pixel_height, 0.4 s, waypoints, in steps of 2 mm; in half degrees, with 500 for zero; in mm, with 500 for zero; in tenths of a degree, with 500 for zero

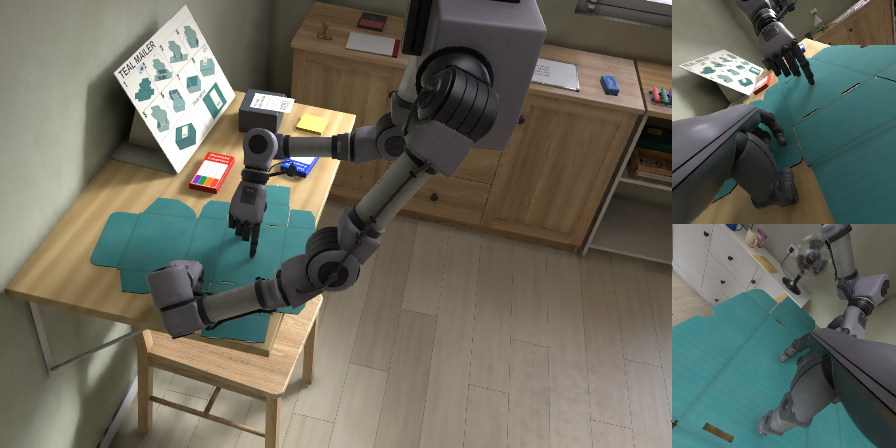R -88 1136 1230, -6 100 -1, -8 -1 -100, 54, tips 16 -2 125, 25 92 126, 5 44 71, -11 40 63, -27 38 56. L -195 1152 1046, 3 99 15, 2 15 -99, 17, tips 15 -24 109, 23 -69 110, 5 -43 74, -11 -40 66, -27 -37 59. Base. Camera 2133, 6 66 75, 100 -10 0

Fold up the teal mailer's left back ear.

R251240494501500500481t500515501i499486500m500500495r500501495l500501497 L194293491501499500500t500500499i500500500m500500499r500500500l500500500
